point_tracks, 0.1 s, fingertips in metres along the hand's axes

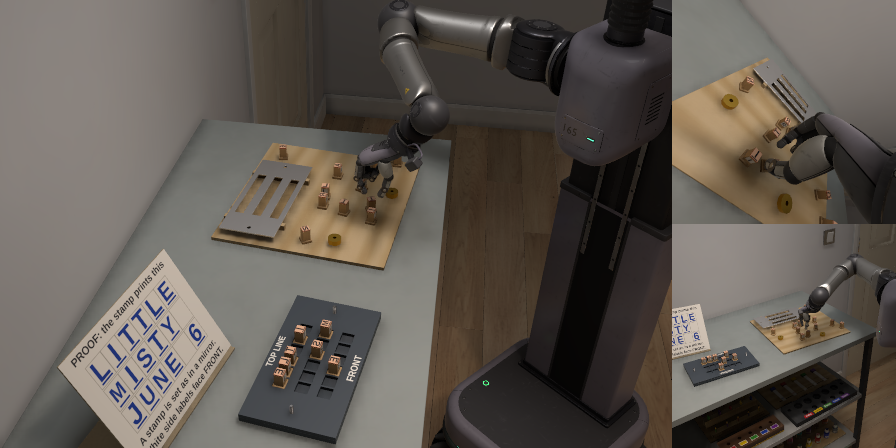R 70 -64 1502, 0 80 60, -94 -21 28, 10, tips 12 23 104, 13 56 105, 5 37 62, -8 34 55. Base. Camera 935, 0 -80 -61
0: (373.3, 135.7, 1.431)
1: (379.0, 191.4, 1.498)
2: (363.9, 188.3, 1.507)
3 thumb: (0.012, 0.023, 0.104)
4 index: (0.013, 0.056, 0.105)
5 middle: (0.005, 0.037, 0.062)
6 ring: (-0.008, 0.034, 0.055)
base: (0.000, 0.000, 0.000)

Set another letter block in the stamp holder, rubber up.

0: (372.8, 138.3, 1.425)
1: (378.7, 193.9, 1.494)
2: (363.3, 190.7, 1.502)
4 index: (0.012, 0.056, 0.105)
base: (0.002, 0.002, 0.000)
